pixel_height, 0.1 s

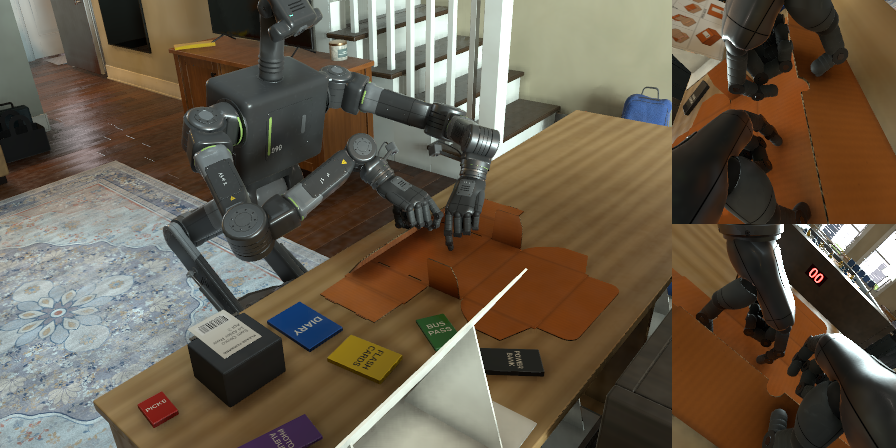R 146 681 1192, 18 98 -13, 79 -22 -57, 24, tips 17 20 106, 17 75 107, 6 43 74, -10 40 66, -22 39 60. L 235 714 1215, 2 100 0, 48 -1 88, 47, tips 17 -5 121, 15 -91 122, 6 -44 74, -10 -40 66, -22 -39 59. Base. Camera 728, -3 48 88, 100 6 0

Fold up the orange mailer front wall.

R411223060496500495501t499498501i500500500m500500499r500500500l500500500 L455240000505502499484t497499500i505511502m499500500r500499499l500500500 B500500500
